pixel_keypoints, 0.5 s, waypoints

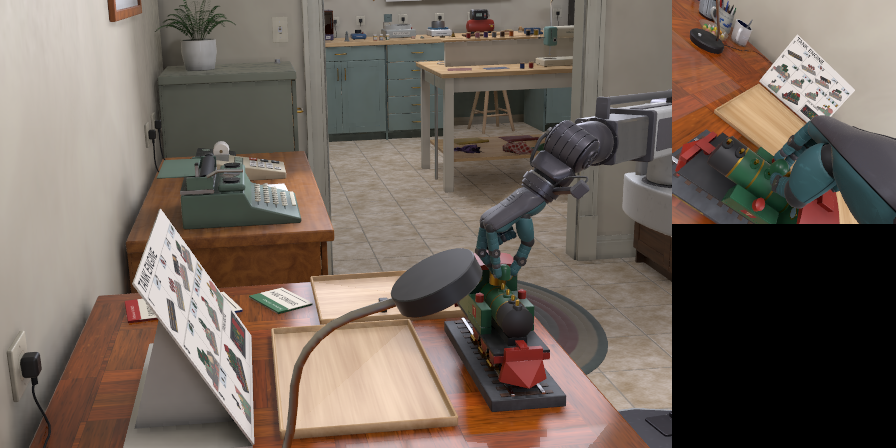R 281 75 1497, 1 97 26, -99 4 -10, 13, tips 14 32 121, 23 61 123, 6 61 123, -8 29 64, -17 31 56. Base. Camera 659, -3 -96 -26

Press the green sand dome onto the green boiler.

R667468501670571501659573502t502518493i499492498m500490496r500500499l500500501 B500500500
